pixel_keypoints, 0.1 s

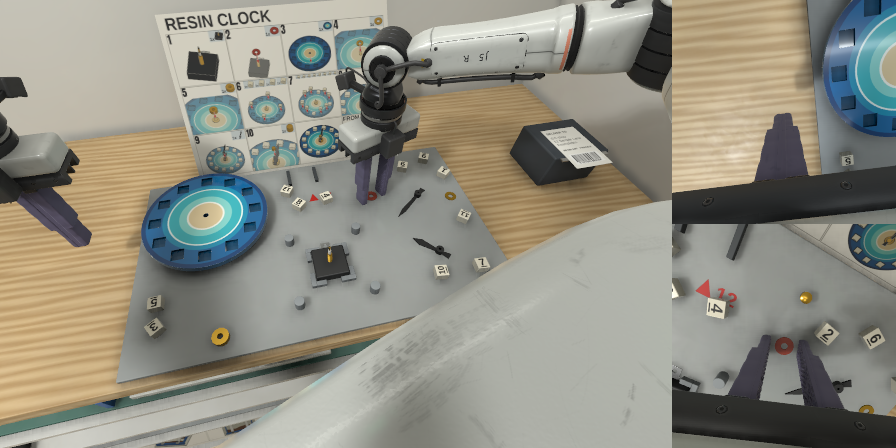R 70 -62 634, 0 62 79, 85 -42 33, 34. L -393 18 494, 0 62 79, 97 -17 14, 0. Base. Head -32 52. Camera 483, 0 -62 -79

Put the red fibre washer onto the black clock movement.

R540378503526458506542446498 L185432502 B500500500
